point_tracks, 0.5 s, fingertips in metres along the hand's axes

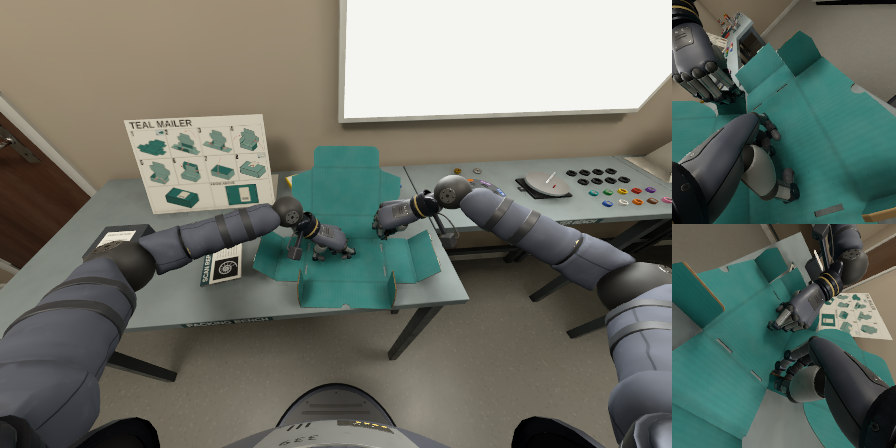R 143 27 651, -1 40 92, -100 3 -3, 0, tips 15 39 125, 27 51 124, 4 51 125, -13 50 121, -28 50 109. L -8 107 664, 0 66 75, -100 5 -5, 29, tips 16 -16 107, 16 -78 107, 6 -43 74, -10 -40 66, -21 -39 60. Base. Head 0 48. Camera 1412, 0 -67 -74
0: (395.0, 214.1, 0.542)
1: (387.7, 232.0, 0.652)
2: (380.9, 232.2, 0.651)
3 thumb: (0.015, 0.039, 0.125)
4 index: (0.027, 0.051, 0.124)
5 middle: (0.004, 0.051, 0.125)
6 ring: (-0.013, 0.050, 0.121)
7 little: (-0.028, 0.050, 0.109)
10: (331.9, 233.6, 0.574)
11: (323.9, 259.4, 0.663)
12: (340.6, 258.5, 0.665)
13 thumb: (0.016, -0.016, 0.107)
14 index: (0.016, -0.078, 0.107)
15 middle: (0.006, -0.043, 0.074)
16 ring: (-0.010, -0.040, 0.066)
17 little: (-0.021, -0.039, 0.060)
base: (0.000, 0.000, 0.000)
head: (-0.002, 0.836)

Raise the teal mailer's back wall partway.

0: (394.5, 230.7, 0.552)
1: (387.4, 246.0, 0.661)
2: (380.7, 246.2, 0.661)
3 thumb: (0.021, 0.075, 0.105)
4 index: (0.020, 0.036, 0.117)
5 middle: (0.005, 0.043, 0.122)
6 ring: (-0.011, 0.042, 0.118)
7 little: (-0.027, 0.048, 0.108)
10: (331.9, 238.2, 0.591)
11: (323.7, 263.4, 0.678)
12: (340.9, 262.4, 0.681)
13 thumb: (0.016, -0.016, 0.108)
14 index: (0.015, -0.081, 0.109)
15 middle: (0.006, -0.043, 0.075)
